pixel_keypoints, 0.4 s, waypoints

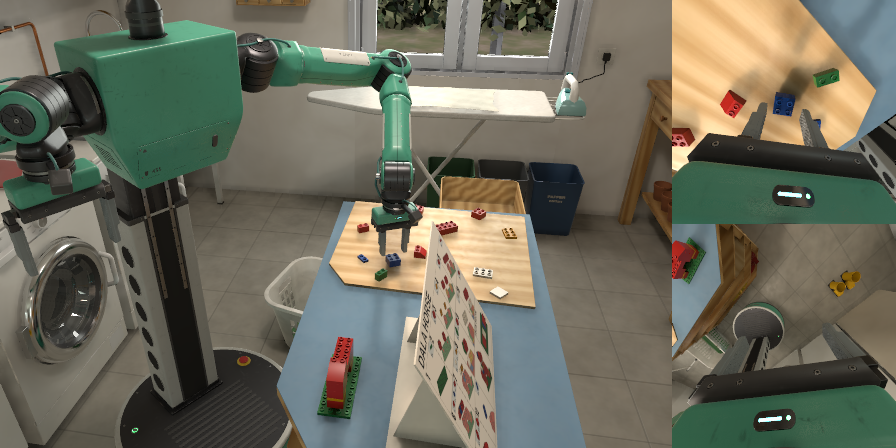R -378 36 799, 2 86 51, -71 37 -60, 110. L 150 65 1444, 1 86 51, -96 15 -22, 49. Base. Camera 840, -2 -86 -50

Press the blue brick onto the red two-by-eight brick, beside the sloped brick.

R216423500281510500192563500 L558491511544553511568546511 B500500500
